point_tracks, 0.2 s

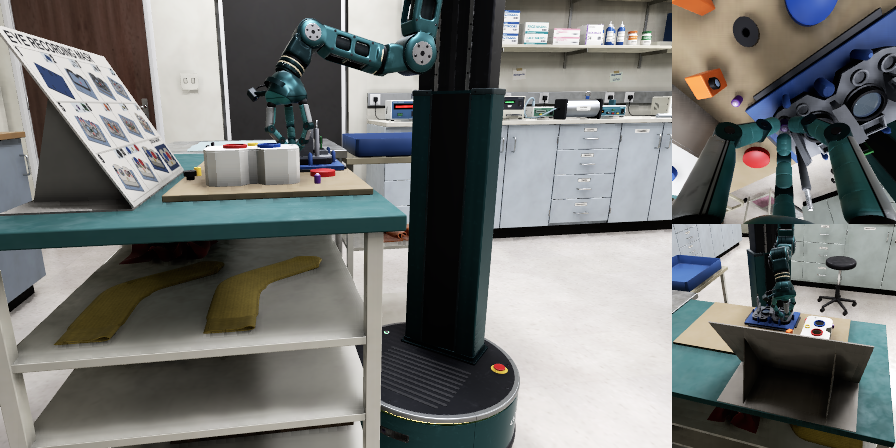R -100 -179 1021, 8 96 26, 83 -21 52, 12, tips 0 -14 151, 13 7 151, -13 7 152. Base. Camera 1014, -1 -97 -26
0: (285.1, 89.9, 0.990)
1: (284.8, 145.4, 1.013)
2: (297.2, 143.7, 1.030)
3: (0.000, -0.014, 0.151)
4: (0.013, 0.007, 0.151)
5: (-0.013, 0.007, 0.152)
base: (0.000, 0.000, 0.000)

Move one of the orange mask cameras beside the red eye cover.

0: (282.0, 83.7, 0.982)
1: (281.2, 139.9, 1.002)
2: (293.7, 138.1, 1.025)
3: (0.000, -0.016, 0.152)
4: (0.014, 0.008, 0.152)
5: (-0.015, 0.008, 0.153)
